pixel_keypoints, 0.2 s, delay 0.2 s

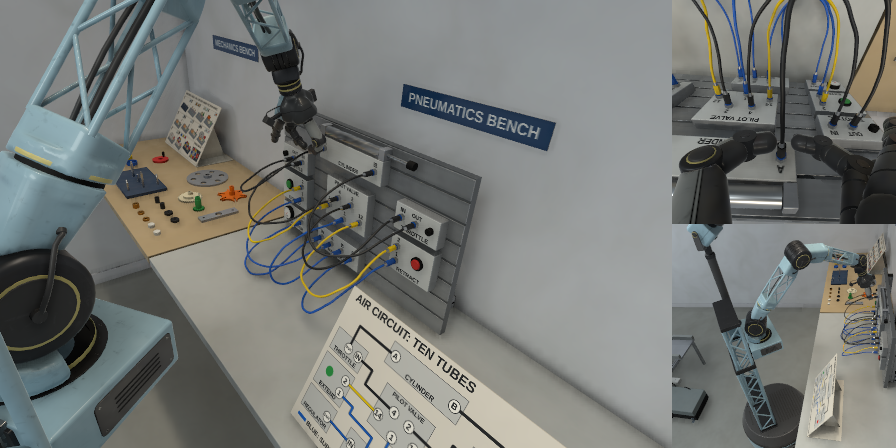R -77 -209 1176, 21 73 65, -64 -40 65, 16, tips 0 -21 158, 30 124 157, 0 19 160, -30 125 157. Base. Camera 769, 5 -87 -49

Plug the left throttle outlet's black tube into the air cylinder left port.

R426324444450389439435379459t500483503i500500500m500517502r500500500 B500500500
